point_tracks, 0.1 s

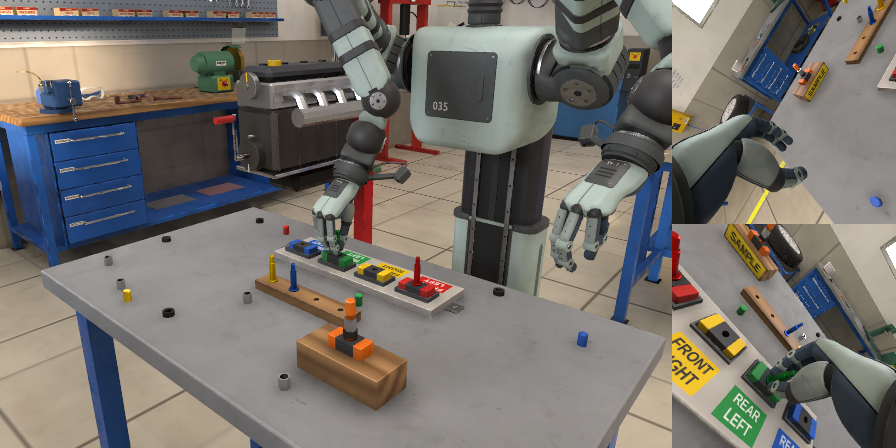R 1 40 964, 2 94 35, -67 27 -69, 1, tips 12 30 105, 20 47 105, 5 42 104, -8 35 49. L 289 38 653, 1 94 34, 84 -19 51, 34, tips 13 -16 104, 20 -62 105, 5 -63 105, -9 -34 55. Base. Camera 411, 0 -94 -34
0: (334.5, 180.1, 0.922)
1: (339.6, 244.0, 0.971)
2: (331.5, 247.6, 0.957)
3: (0.012, 0.030, 0.105)
4: (0.020, 0.047, 0.105)
5: (0.005, 0.042, 0.104)
6: (-0.008, 0.035, 0.049)
10: (593.0, 155.9, 0.612)
11: (590.9, 249.9, 0.666)
12: (563.4, 259.9, 0.639)
13: (0.013, -0.016, 0.104)
14: (0.020, -0.062, 0.105)
15: (0.005, -0.063, 0.105)
16: (-0.009, -0.034, 0.055)
base: (0.000, 0.000, 0.000)

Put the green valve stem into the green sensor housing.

0: (334.4, 182.0, 0.922)
1: (339.8, 245.7, 0.972)
2: (331.1, 249.5, 0.957)
3: (0.012, 0.029, 0.105)
4: (0.020, 0.048, 0.105)
10: (593.1, 155.9, 0.612)
11: (591.1, 249.8, 0.667)
12: (563.5, 259.9, 0.639)
16: (-0.008, -0.033, 0.055)
